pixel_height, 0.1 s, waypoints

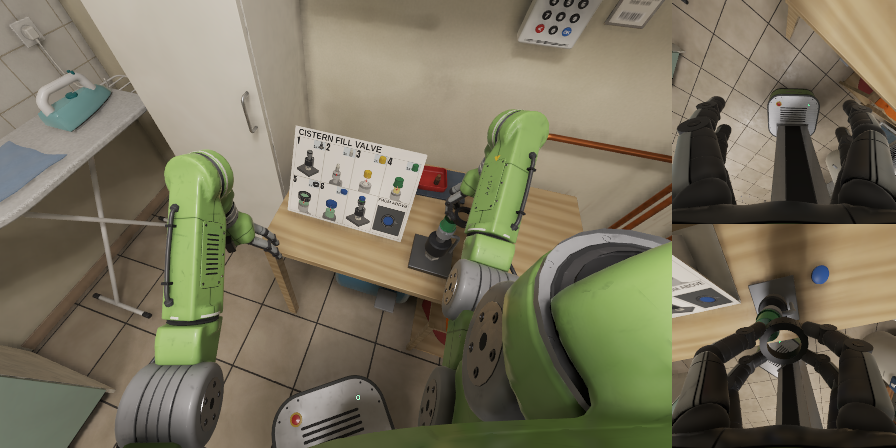R 331 584 428, 1 100 0, 87 -1 -48, 38, tips 19 -27 146, 18 27 146, -18 27 146, -18 -27 146. L -207 570 302, 0 100 0, 96 0 29, 126, tips 18 74 147, 18 -74 147, -18 -74 147, -18 74 147. Base. Camera 836, 0 82 57, 100 0 0

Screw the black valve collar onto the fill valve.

R455212244500499501485t499516495i501477492m501477493r501523492 L243255266500500500500 B499500500
